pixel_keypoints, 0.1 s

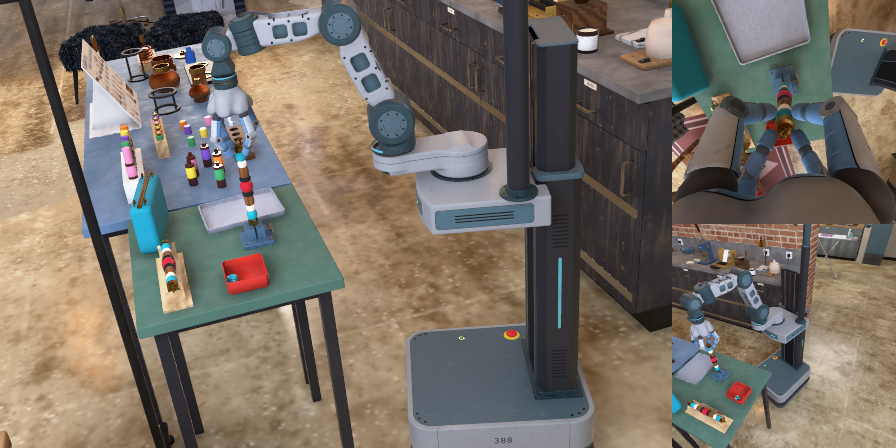R -242 -191 1996, 13 87 47, 72 25 -65, 35, tips 0 -27 157, 27 0 157, 0 27 157, -27 0 157. Base. Camera 1013, -12 -87 -47

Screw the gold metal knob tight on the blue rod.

R393316500390384496413384505t500501500i500500500m500500499r500500500 B500500500
